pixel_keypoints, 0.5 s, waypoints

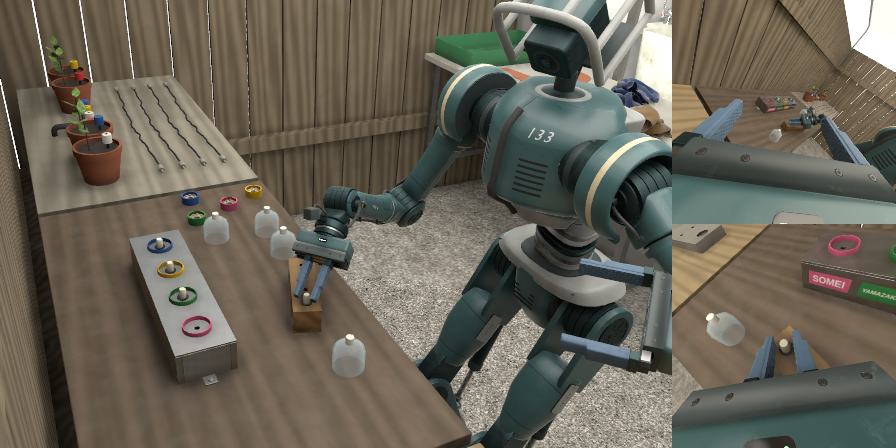R -57 135 1275, -33 87 -37, -92 -21 33, 24. L 297 97 793, -90 -19 40, 41 -69 60, 110. Base. Camera 825, 4 -87 -50

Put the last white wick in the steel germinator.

R491518498476602500464596496 B500500500
